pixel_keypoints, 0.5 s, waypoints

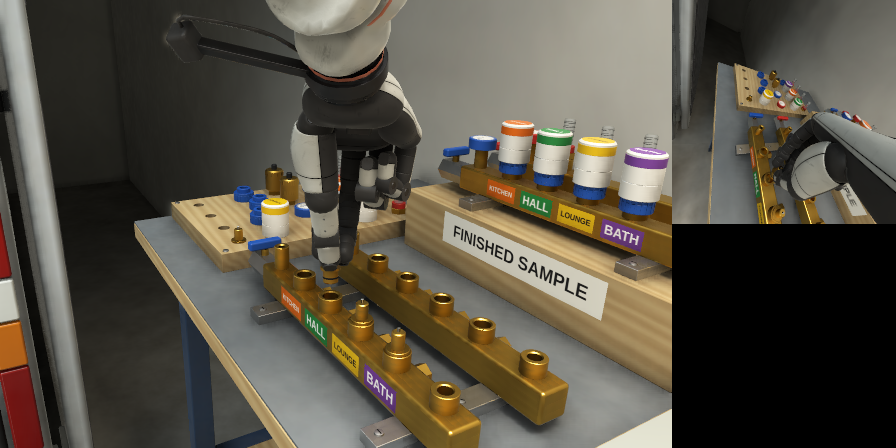R -5 24 594, -3 94 35, 17 -34 92, 0, tips 21 58 176, 34 80 179, 8 71 176, -15 61 80, -31 59 72. Base. Camera 1202, 2 -94 -34

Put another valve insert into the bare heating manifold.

R499368498495549496498538496t501506498i498493497m500498499r500500500l501500500 B500500500
